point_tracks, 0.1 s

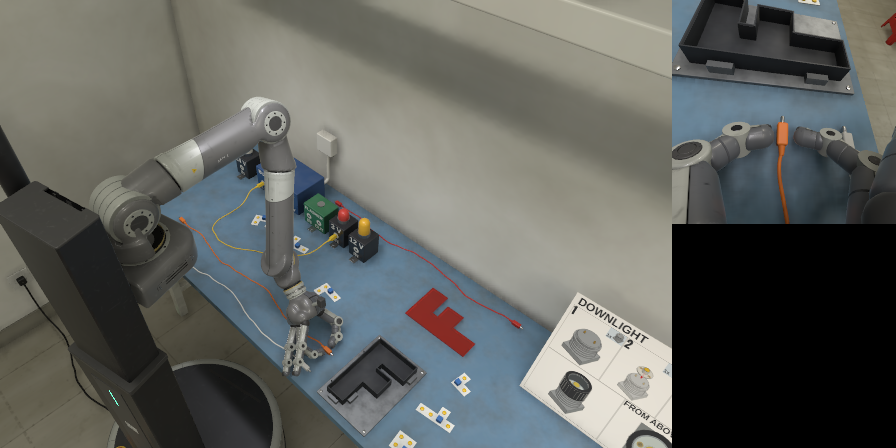R -23 349 1507, 47 88 3, -72 40 -57, 20, tips 0 -23 157, 30 125 157, 0 20 160, -30 125 156. Base. Camera 1324, -1 -71 -71
0: (306.0, 311.4, 1.503)
1: (331.8, 345.6, 1.518)
2: (321.3, 353.4, 1.495)
3: (0.000, -0.023, 0.157)
4: (0.030, 0.125, 0.157)
5: (0.000, 0.020, 0.160)
6: (-0.030, 0.125, 0.156)
base: (0.000, 0.000, 0.000)

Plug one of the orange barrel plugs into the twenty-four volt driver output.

0: (306.0, 311.7, 1.504)
1: (330.6, 346.7, 1.517)
2: (322.4, 352.8, 1.499)
3: (0.000, -0.018, 0.157)
4: (0.030, 0.126, 0.156)
5: (0.000, 0.016, 0.160)
6: (-0.030, 0.124, 0.157)
